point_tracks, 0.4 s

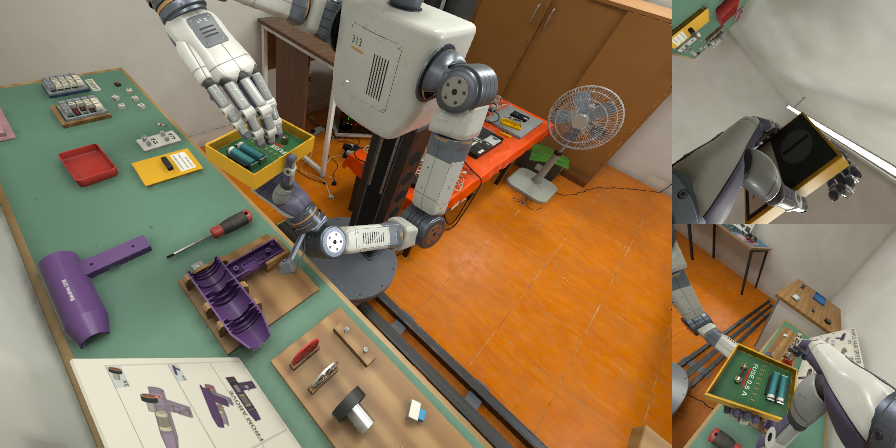R -141 -163 491, -2 61 79, 74 54 -40, 96, tips 15 -25 116, 21 118 117, 4 119 118, -12 120 114, -28 115 94. L -124 -122 546, 0 -69 -73, 88 34 -32, 96, tips 14 10 123, 21 -109 122, 4 -105 126, -13 -103 122, -28 -101 104. Base. Camera 1399, 14 -67 -73
0: (222.4, 29.9, 0.396)
1: (219.5, 100.6, 0.514)
2: (267.7, 131.7, 0.468)
3: (0.015, -0.025, 0.116)
4: (0.021, 0.118, 0.117)
5: (0.004, 0.119, 0.118)
6: (-0.012, 0.120, 0.114)
7: (-0.028, 0.115, 0.094)
10: (271.7, 202.5, 0.633)
11: (290.6, 160.2, 0.528)
12: (234.8, 141.5, 0.564)
13: (0.014, 0.010, 0.123)
14: (0.021, -0.109, 0.122)
15: (0.004, -0.105, 0.126)
16: (-0.013, -0.103, 0.122)
17: (-0.028, -0.101, 0.104)
base: (0.000, 0.000, 0.000)

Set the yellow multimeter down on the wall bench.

0: (229.9, 35.1, 0.391)
1: (223.5, 105.8, 0.508)
2: (276.1, 136.1, 0.465)
4: (0.021, 0.119, 0.117)
6: (-0.012, 0.120, 0.113)
7: (-0.028, 0.117, 0.092)
10: (271.8, 201.8, 0.633)
11: (288.6, 158.5, 0.529)
12: (237.0, 141.3, 0.563)
13: (0.014, -0.040, 0.123)
14: (0.020, -0.072, 0.128)
15: (0.005, -0.088, 0.127)
16: (-0.012, -0.092, 0.124)
17: (-0.028, -0.102, 0.104)
